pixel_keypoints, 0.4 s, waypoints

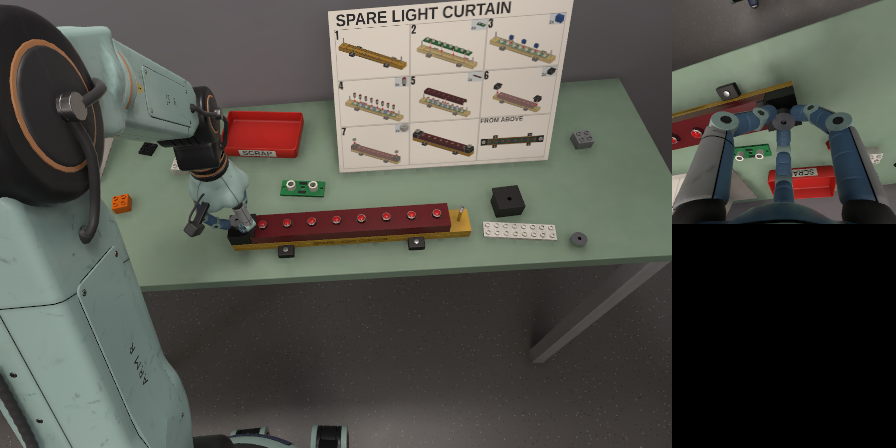R -178 -7 787, 7 53 85, -72 -56 41, 20, tips 0 -18 146, 15 8 146, -16 9 146. Base. Camera 722, -7 -52 -85

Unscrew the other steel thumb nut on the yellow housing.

R380431499407490510393494489t500515492i480489487m521490488 B500500500
